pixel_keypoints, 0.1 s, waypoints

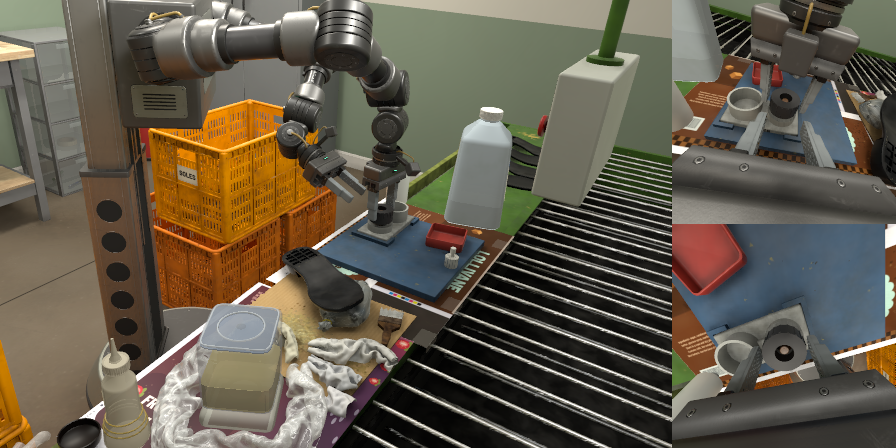R 107 -32 1306, -6 89 45, -64 32 -70, 63. L 44 -74 1330, 74 64 -22, -54 36 -76, 48. Base. Camera 1438, 5 -89 -46

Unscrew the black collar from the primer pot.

R549408500559475489528482511 L481407500510459500524446500 B500500500
